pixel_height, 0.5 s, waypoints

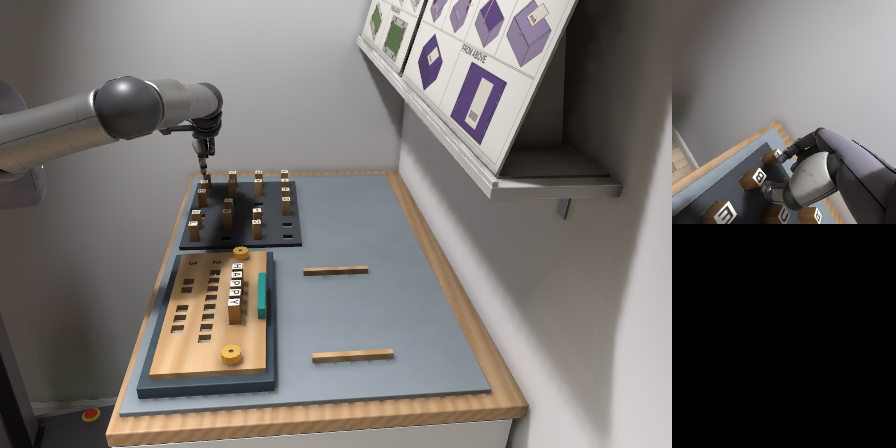R -291 460 1137, 0 100 0, -28 0 96, 16, tips 13 19 104, 13 60 105, 6 36 62, -9 34 55. Base. Camera 552, 1 47 88, 100 -3 0

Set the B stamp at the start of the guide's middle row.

R204182051500500500499t500500500i500500500m499500499r500500500 B500500500
